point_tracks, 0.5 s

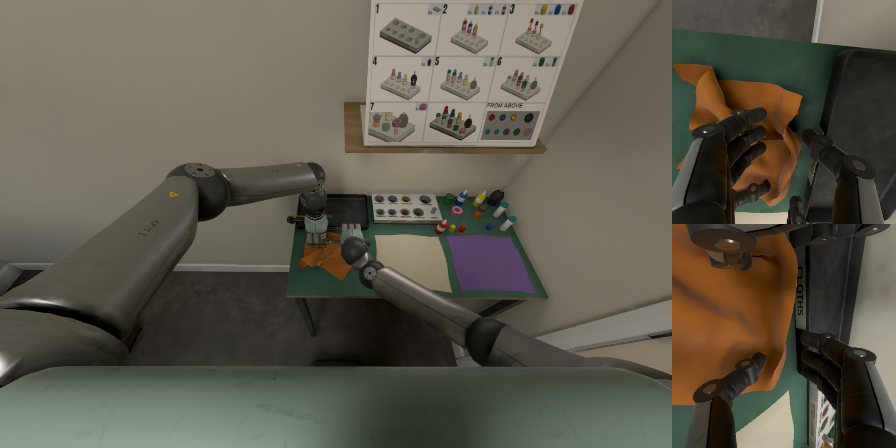R 53 50 881, 1 -11 99, 1 -99 -11, 40, tips 0 -30 145, 23 28 146, 0 28 146, -23 28 146. L -65 45 883, 0 54 84, 1 -84 54, 40, tips 0 30 145, 23 -28 147, 0 -28 147, -23 -28 147. Base. Head 0 54. Camera 785, 0 -58 -81
0: (351.2, 242.8, 0.762)
1: (349.2, 244.4, 0.885)
2: (349.5, 228.5, 0.878)
3: (0.000, -0.030, 0.145)
4: (0.023, 0.028, 0.146)
5: (0.000, 0.028, 0.146)
6: (-0.023, 0.028, 0.146)
10: (315.2, 217.0, 0.782)
11: (317.8, 228.1, 0.899)
12: (317.0, 242.2, 0.867)
13: (0.000, 0.030, 0.145)
14: (0.023, -0.028, 0.147)
15: (0.000, -0.028, 0.147)
16: (-0.023, -0.028, 0.147)
base: (0.000, 0.000, 0.000)
head: (0.001, 0.948)

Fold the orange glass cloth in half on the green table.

0: (354.5, 234.8, 0.725)
1: (351.9, 242.2, 0.845)
2: (352.0, 225.4, 0.846)
3: (0.000, -0.029, 0.144)
10: (309.4, 213.0, 0.750)
11: (312.9, 225.1, 0.867)
12: (311.8, 239.5, 0.835)
13: (0.000, 0.031, 0.145)
14: (0.023, -0.027, 0.147)
15: (0.000, -0.028, 0.146)
